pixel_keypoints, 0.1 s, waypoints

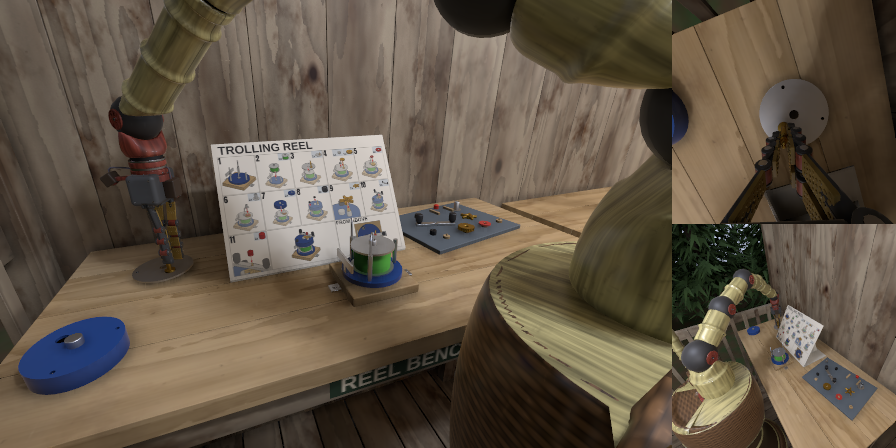R -360 63 675, 1 93 37, -6 -37 93, 9. Camera 361, -1 -93 -38

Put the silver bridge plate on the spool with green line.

R317407419329499430331494420
